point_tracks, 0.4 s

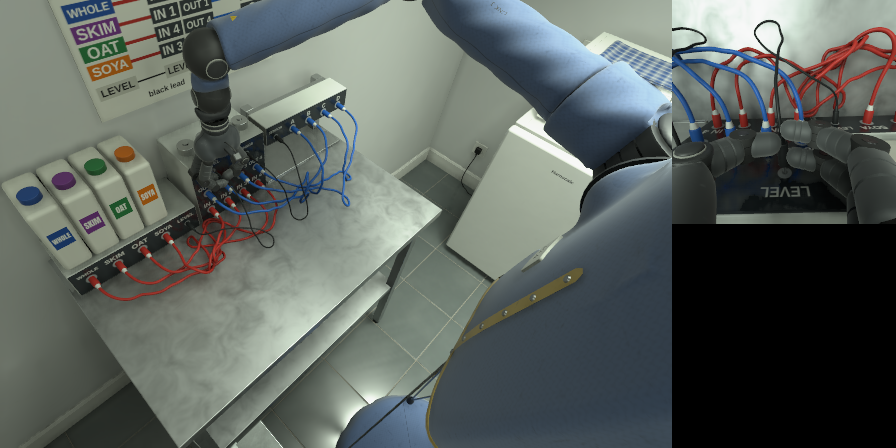R -295 -112 1002, -15 59 80, -75 46 -48, 2, tips 0 -15 158, 15 6 160, -15 14 160. Base. Camera 898, 10 -63 -77
0: (216.9, 145.3, 0.907)
1: (225.0, 178.1, 1.008)
2: (217.5, 181.5, 0.997)
3: (0.000, -0.015, 0.158)
4: (0.015, 0.006, 0.160)
5: (-0.015, 0.014, 0.160)
base: (0.000, 0.000, 0.000)

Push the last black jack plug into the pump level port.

0: (215.8, 144.3, 0.908)
1: (223.7, 177.2, 1.008)
2: (216.8, 180.3, 0.999)
3: (0.000, -0.012, 0.157)
4: (0.015, 0.003, 0.158)
5: (-0.015, 0.011, 0.159)
